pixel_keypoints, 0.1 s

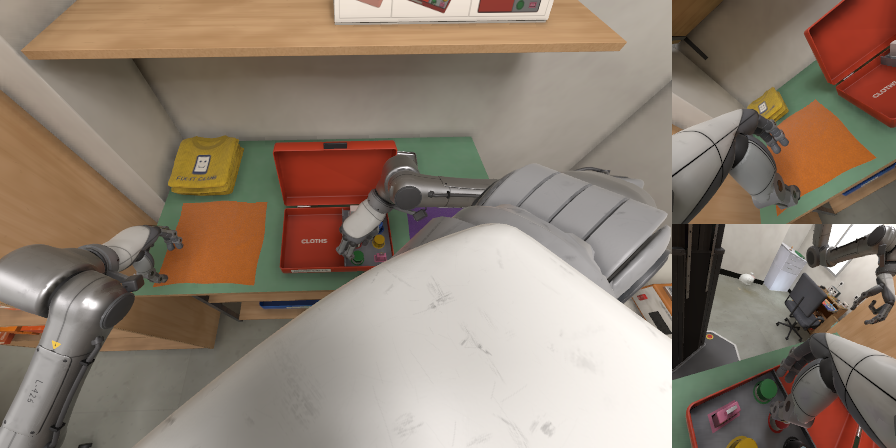R 59 64 699, -1 51 86, -82 49 -29, 36, tips 14 25 134, 26 77 136, 7 77 135, -11 46 62. L -370 83 571, 0 51 86, 3 86 -51, 59, tips 13 -15 134, 26 -92 135, 6 -88 135, -11 -43 71. Base. Head -40 60. Camera 711, 0 -50 -86

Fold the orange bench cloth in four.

R522473502528504500507518500t500498500i500502500m500502500r500497507 L295510524328569528336530512t501493500i500511500m500507500r500500501 B500500500
